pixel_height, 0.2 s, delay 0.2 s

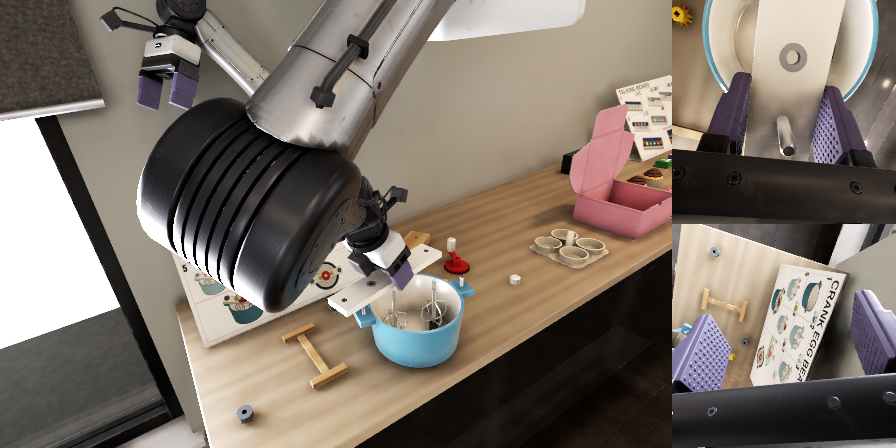R -318 61 699, -28 87 -41, -82 1 57, 94. L 57 373 550, 35 89 28, 63 0 -78, 48. Base. Camera 555, -5 44 90, 99 11 0

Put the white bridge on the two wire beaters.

R163100494 L423276167500541499490 B500500500
